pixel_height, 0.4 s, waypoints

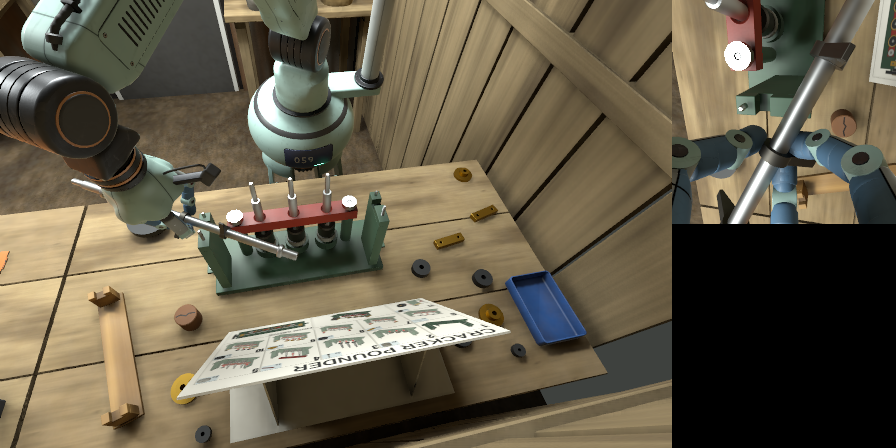R -232 433 296, 6 98 20, -33 20 -92, 13, tips 0 -22 146, 9 5 146, -9 6 145. Base. Camera 685, 3 82 57, 100 -4 0

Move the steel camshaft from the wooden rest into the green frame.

R237205255514461489487t500512494i480490487m519493489 B500500500
